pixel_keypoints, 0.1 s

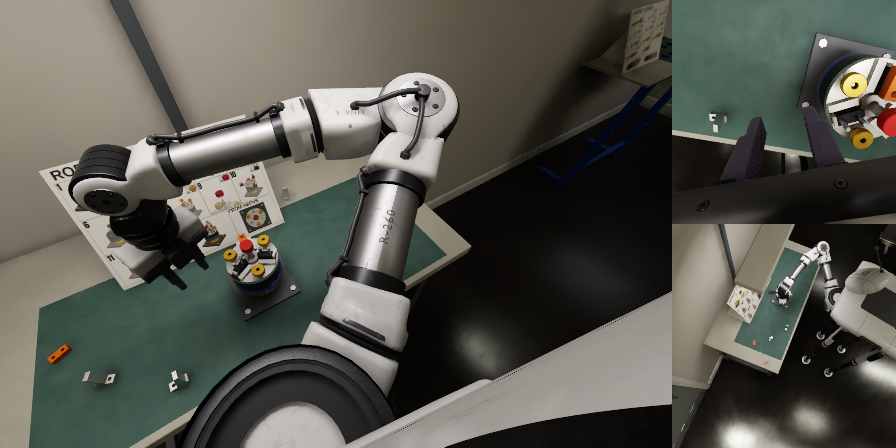R -262 88 497, -1 62 79, 56 -65 52, 37. Base. Head -21 51. Camera 1471, 0 -63 -78

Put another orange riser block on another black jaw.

R281558468308629472336590476 B500500500
